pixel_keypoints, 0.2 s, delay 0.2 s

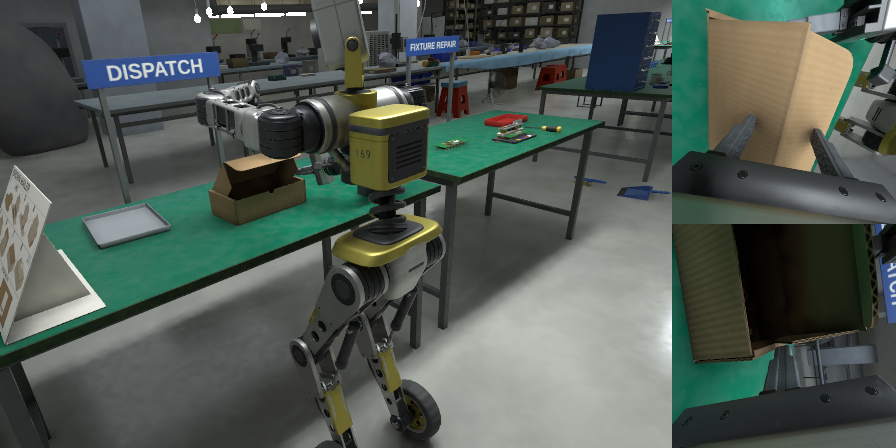R -129 -184 1562, -85 9 52, -26 -93 -27, 0. L -234 -225 1453, 22 95 22, 65 3 -76, 76. Base. Camera 552, -4 -92 -40

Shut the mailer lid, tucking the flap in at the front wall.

R491422505464433505462425505 L421344496436398503422399497
